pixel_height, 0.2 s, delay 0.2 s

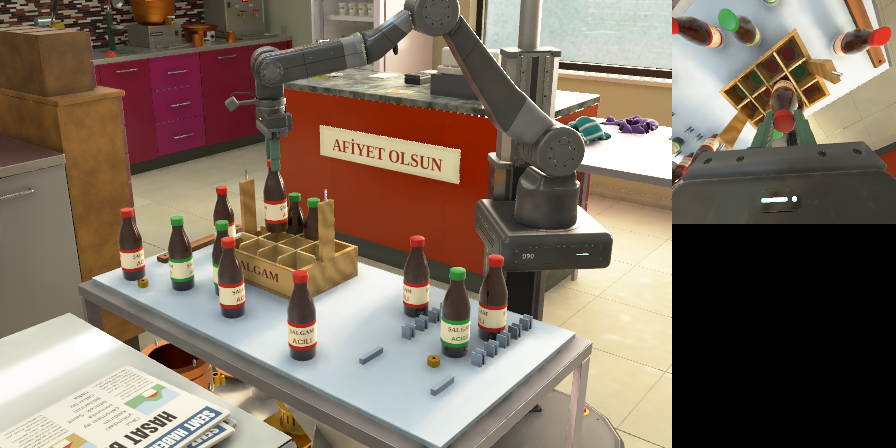R -151 444 1634, 0 100 0, -32 0 95, 28. Base. Camera 724, -1 34 94, 100 2 0

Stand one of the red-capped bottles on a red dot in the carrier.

R273171260500500500472 B500500500
